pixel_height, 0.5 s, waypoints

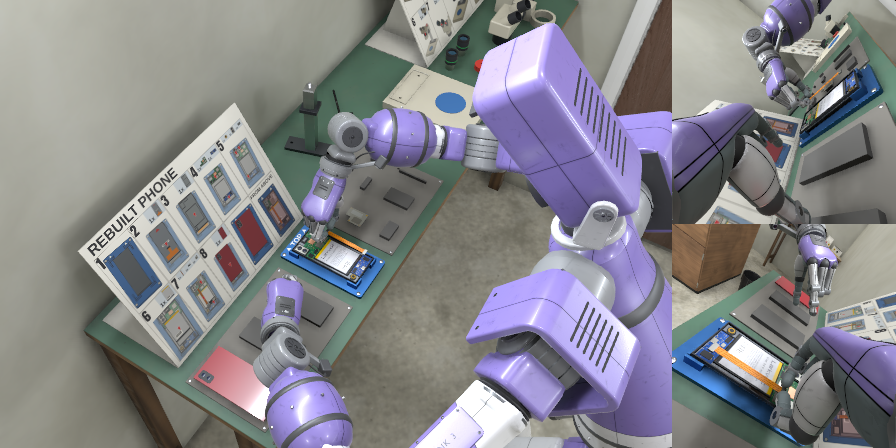R -16 1122 846, -1 100 -2, -52 -2 -86, 2, tips 18 34 106, 19 57 109, 7 45 64, -10 42 58. L -98 1100 665, -26 84 47, -18 44 -88, 55, tips 15 1 125, 15 -94 126, 6 -44 74, -10 -40 66. Base. Camera 1159, 0 79 61, 100 0 0

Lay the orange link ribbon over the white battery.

R314250022500501500499t499503499i501496498m500500500r500499501 L281301058500500500499i500500500m500500500r500500500 B500501500
